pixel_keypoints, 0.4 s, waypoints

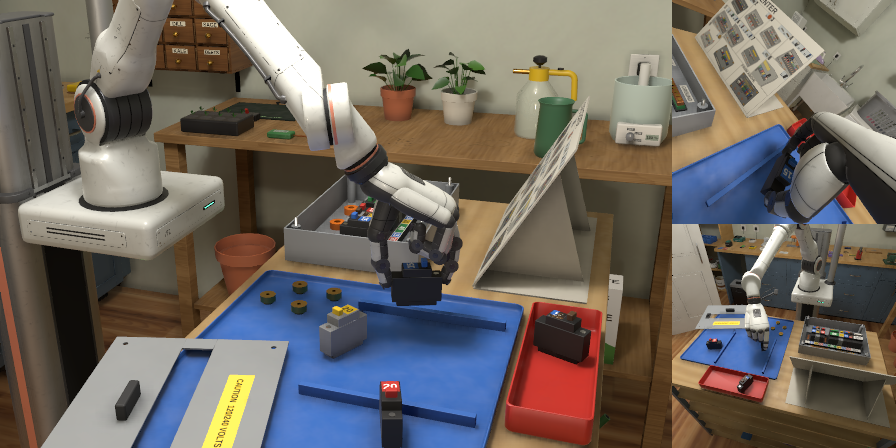R 123 77 1188, 1 93 36, 99 -5 10, 45, tips 21 21 176, 22 112 178, 9 63 90, -14 60 80, -31 59 73. Base. Camera 599, -2 -93 -36

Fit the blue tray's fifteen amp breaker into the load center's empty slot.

R582451495563562496595560495t503533494i503466493r499501500l501500500 B500500500
